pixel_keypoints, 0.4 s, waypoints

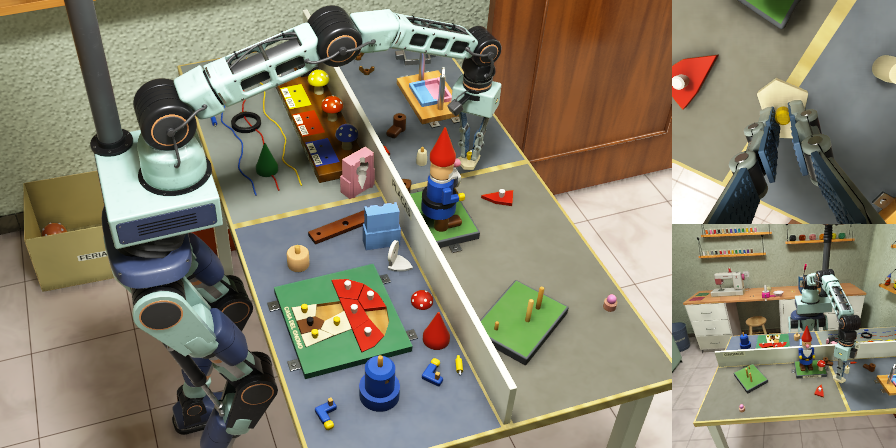R 313 -173 2146, 2 73 68, -90 -28 33, 13. Base. Camera 1441, -2 -72 -69

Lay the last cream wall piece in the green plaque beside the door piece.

R624295465623363467615358466 B500500500
